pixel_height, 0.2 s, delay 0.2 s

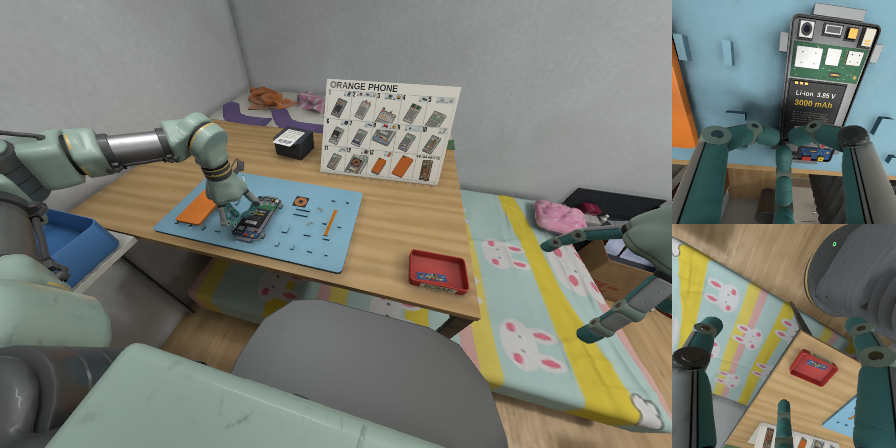R 377 303 141, 0 100 0, -97 0 26, 142, tips 0 -82 147, 71 41 147, -71 41 147. L -271 462 430, 0 100 -1, 93 0 37, 12, tips 0 14 133, 12 -7 132, -12 -7 132. Base. Camera 500, 0 75 66, 100 0 0

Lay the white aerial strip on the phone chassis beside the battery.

R599289198 L243193036501452501499t500500500i500500500m500500500 B500500500
